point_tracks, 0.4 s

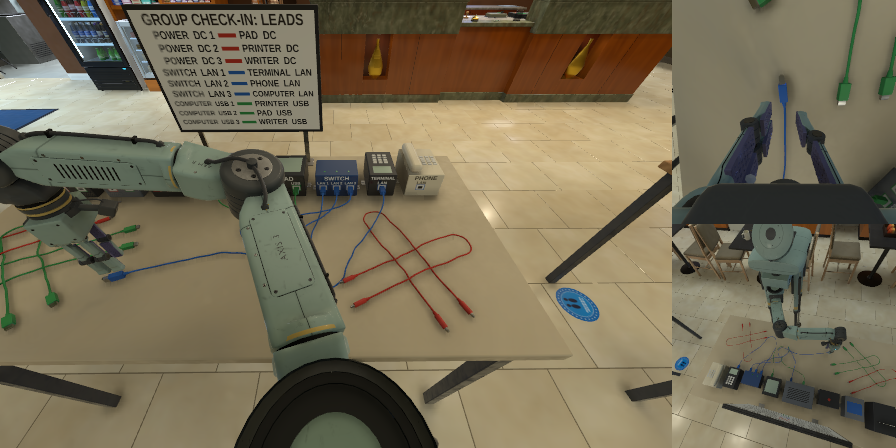R -488 73 521, 0 69 72, -31 -68 66, 31. Base. Head 0 46. Camera 1293, 0 -70 -72
0: (64.6, 217.6, 0.434)
1: (106.0, 266.3, 0.504)
2: (113.2, 248.1, 0.537)
base: (0.000, 0.000, 0.000)
head: (-0.001, 0.801)

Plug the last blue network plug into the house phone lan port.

0: (58.1, 219.0, 0.432)
1: (100.5, 267.7, 0.501)
2: (107.2, 249.4, 0.535)
head: (0.001, 0.801)
